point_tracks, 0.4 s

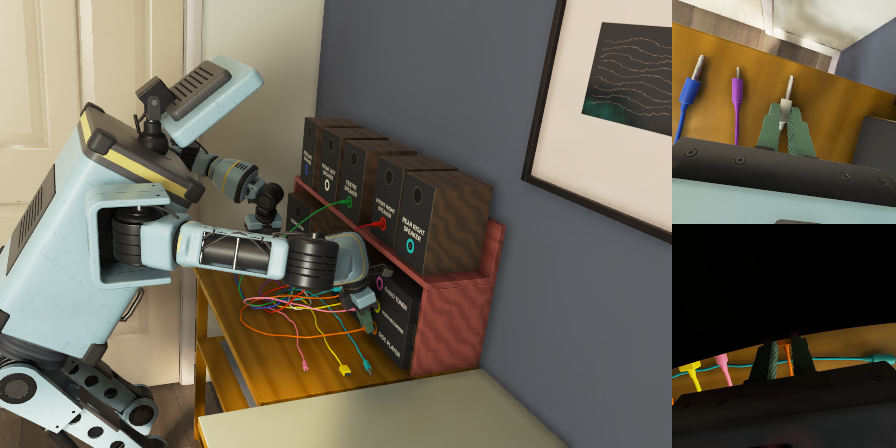R 78 254 1538, 25 86 45, 40 34 -85, 17. L -259 70 2041, -25 75 61, 89 -7 45, 11. Base. Camera 1537, 9 -94 -33
0: (355.0, 285.5, 1.483)
1: (362.8, 320.9, 1.553)
2: (369.4, 328.0, 1.522)
10: (263.7, 216.9, 1.967)
11: (261.6, 243.8, 2.048)
12: (252.6, 244.6, 2.033)
base: (0.000, 0.000, 0.000)

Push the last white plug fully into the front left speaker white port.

0: (354.2, 285.0, 1.481)
1: (361.1, 319.4, 1.556)
2: (369.7, 328.6, 1.515)
10: (266.3, 204.8, 1.941)
11: (264.2, 232.7, 2.020)
12: (258.1, 233.0, 2.013)
base: (0.001, 0.000, 0.001)
